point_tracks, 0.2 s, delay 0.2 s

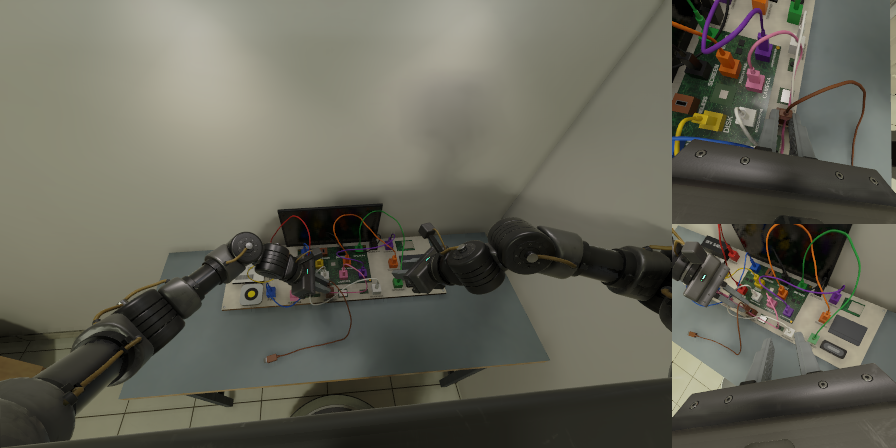R 164 112 678, -41 17 90, 71 -55 43, 29. L -32 186 820, 61 45 66, 9 78 -62, 16. Base. Head -5 52. Camera 826, 0 -62 -79
0: (437.6, 267.2, 0.570)
1: (395.2, 274.8, 0.667)
2: (407.4, 262.3, 0.688)
10: (296.2, 271.9, 0.741)
11: (324.8, 290.8, 0.809)
12: (324.0, 279.7, 0.831)
base: (0.000, 0.000, 0.000)
head: (-0.086, 0.906)

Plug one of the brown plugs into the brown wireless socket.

0: (437.5, 267.1, 0.570)
1: (395.2, 274.7, 0.667)
2: (407.4, 262.2, 0.688)
10: (297.4, 273.2, 0.750)
11: (325.1, 289.6, 0.822)
12: (324.7, 283.4, 0.835)
